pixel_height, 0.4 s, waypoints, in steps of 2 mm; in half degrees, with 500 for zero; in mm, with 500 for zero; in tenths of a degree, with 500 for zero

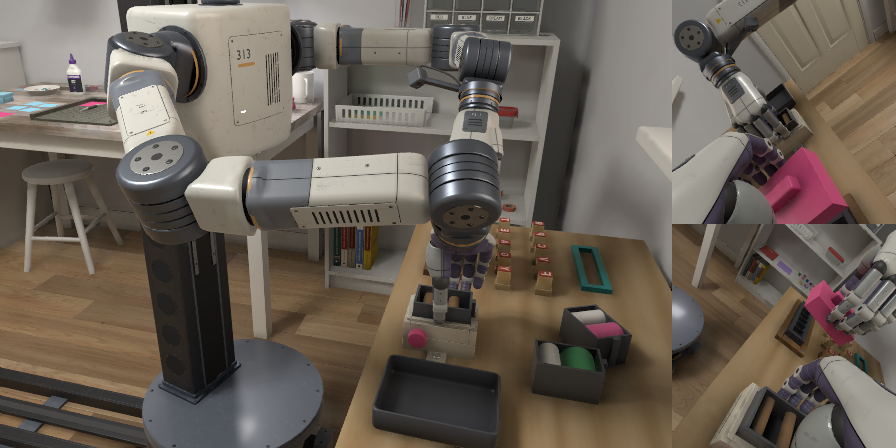R 140 378 620, 0 100 1, 27 -1 96, 51, tips 15 13 125, 21 78 125, 4 79 126, -12 79 122, -27 80 109. L 189 307 792, 0 100 0, 27 0 96, 62, tips 16 -11 124, 21 -87 125, 4 -87 125, -12 -86 122, -27 -83 109. Base. Camera 1218, 0 40 92, 100 0 0

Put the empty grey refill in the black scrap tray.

R441298420500500500480t500504500i500494500m500493500r500492500l500492500 L457200456500500500485t500469494i499518498m500511498r500504500l500500500 B500500500
